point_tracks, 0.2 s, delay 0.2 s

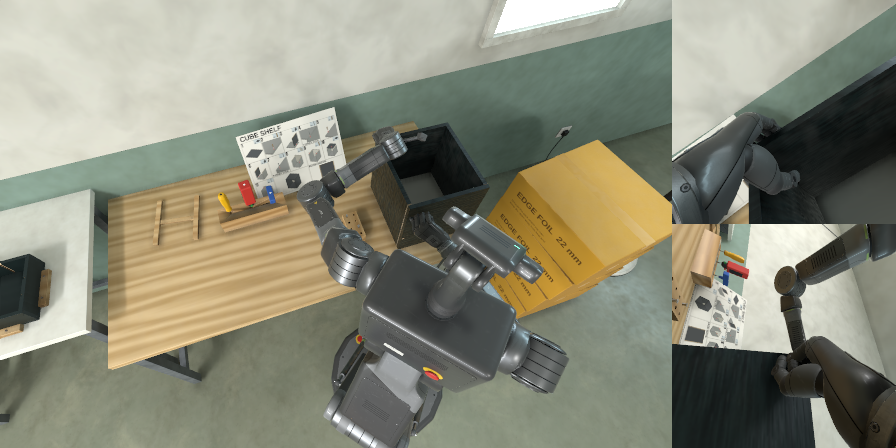R 282 -38 1213, -13 -80 58, -88 -18 -44, 0, tips 34 65 101, 20 42 63, 6 40 64, -10 38 59, -22 37 55. L 203 -294 1346, 13 29 95, 21 93 -31, 48, tips 15 -16 124, 21 -79 125, 4 -78 125, -12 -79 122, -27 -81 109. Base. Camera 2033, -2 -51 -86
0: (426.8, 241.1, 1.143)
1: (419.4, 212.6, 1.218)
2: (414.8, 211.5, 1.209)
3: (0.034, 0.065, 0.101)
4: (0.020, 0.042, 0.063)
5: (0.006, 0.040, 0.064)
6: (-0.010, 0.038, 0.059)
7: (-0.022, 0.037, 0.055)
10: (388.5, 128.8, 1.233)
11: (390.4, 153.5, 1.336)
12: (385.8, 138.3, 1.357)
13: (0.015, -0.016, 0.124)
14: (0.021, -0.079, 0.125)
15: (0.004, -0.078, 0.125)
16: (-0.012, -0.079, 0.122)
17: (-0.027, -0.081, 0.109)
base: (0.000, 0.000, 0.000)

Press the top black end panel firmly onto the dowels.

0: (425.3, 238.1, 1.150)
1: (418.0, 209.9, 1.224)
2: (413.5, 208.8, 1.215)
3: (0.034, 0.065, 0.102)
6: (-0.010, 0.037, 0.060)
10: (389.1, 130.2, 1.230)
11: (391.0, 154.9, 1.333)
12: (386.5, 139.7, 1.354)
13: (0.015, -0.016, 0.125)
14: (0.021, -0.078, 0.126)
16: (-0.012, -0.078, 0.122)
17: (-0.027, -0.080, 0.109)
